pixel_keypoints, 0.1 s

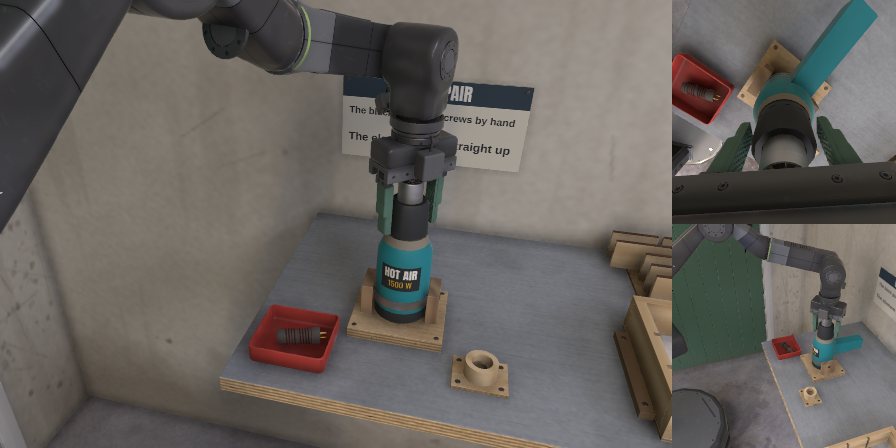R 102 -8 758, -1 87 49, 88 -22 42, 68. Camera 539, 1 -87 -49

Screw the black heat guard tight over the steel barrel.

R578371500555510481583473518
